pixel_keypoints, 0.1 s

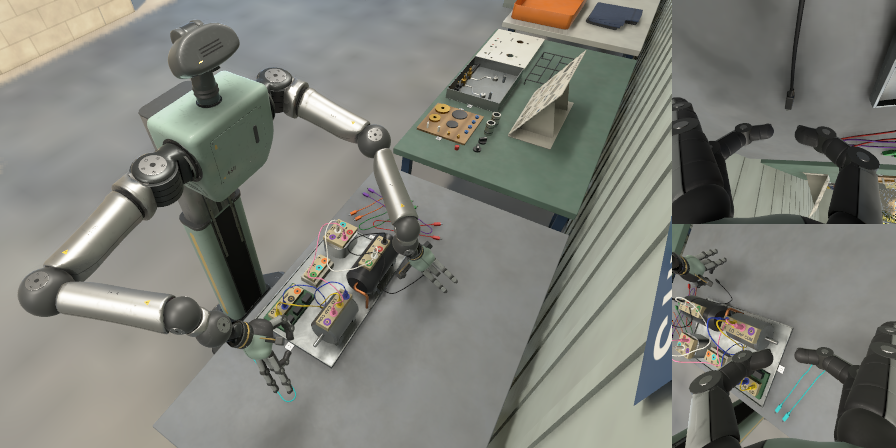R -111 303 1068, 64 35 69, -10 92 -38, 22, tips 0 -21 129, 23 101 131, 0 19 130, -23 103 129. L 319 145 1462, 48 39 79, -54 -58 62, 22, tips 0 21 129, 23 -101 131, 0 -19 131, -23 -103 129. Base. Camera 1247, -4 -66 -75

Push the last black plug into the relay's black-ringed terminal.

R418668500456669499453691501t500501500i500503498m500500500r500500500 L578549509586559510595574506t500500500i500497497m500500500r500500500 B500500500
